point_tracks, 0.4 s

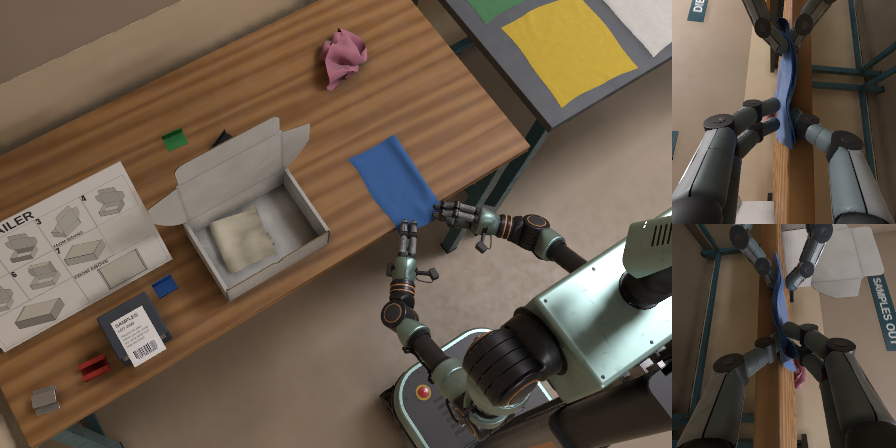R 257 -28 1828, -97 -21 9, 1 -42 -91, 0, tips 0 -6 147, 12 6 147, -12 6 148. L 177 10 1809, 12 -89 43, -3 43 90, 6, tips 0 11 146, 12 -12 147, -12 -11 147. Base. Camera 2476, 6 -37 -93
0: (485.8, 222.1, 1.818)
1: (437.5, 213.7, 1.837)
2: (438.6, 210.1, 1.819)
3: (0.000, -0.006, 0.147)
4: (0.012, 0.006, 0.147)
5: (-0.012, 0.006, 0.148)
10: (402.9, 271.8, 1.757)
11: (406.4, 229.1, 1.821)
12: (407.6, 224.7, 1.798)
13: (0.000, 0.011, 0.146)
14: (0.012, -0.012, 0.147)
15: (-0.012, -0.011, 0.147)
base: (0.000, 0.000, 0.000)

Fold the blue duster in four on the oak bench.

0: (485.9, 222.1, 1.818)
1: (437.5, 213.7, 1.837)
2: (438.7, 210.2, 1.819)
3: (0.000, 0.019, 0.132)
4: (0.012, -0.011, 0.138)
5: (-0.012, -0.014, 0.137)
10: (402.8, 271.8, 1.757)
11: (406.4, 228.6, 1.818)
12: (407.3, 225.1, 1.800)
13: (0.000, 0.003, 0.146)
14: (0.012, -0.004, 0.147)
15: (-0.012, -0.003, 0.147)
